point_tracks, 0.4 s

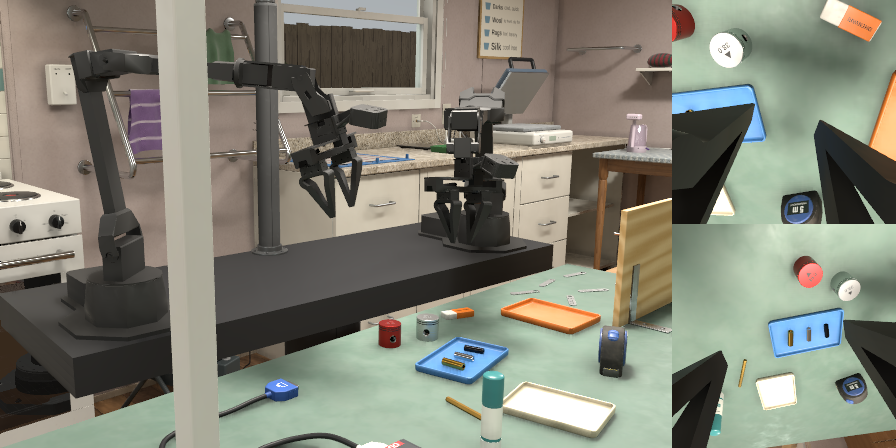R 10 -31 1113, 29 95 14, 46 -27 85, 66. L 222 22 1237, -2 100 3, 86 0 51, 35. Camera 429, 0 -98 -19
0: (318.8, 130.3, 1.096)
1: (328.7, 210.4, 1.077)
2: (353.1, 197.0, 1.150)
10: (462.9, 167.0, 1.234)
11: (473.5, 235.3, 1.251)
12: (449.3, 235.6, 1.224)

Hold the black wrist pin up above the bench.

0: (314.3, 173.7, 1.116)
1: (353.4, 243.6, 1.098)
2: (354.3, 229.3, 1.181)
10: (458.9, 195.6, 1.211)
11: (477.8, 265.1, 1.200)
12: (450.7, 264.6, 1.177)
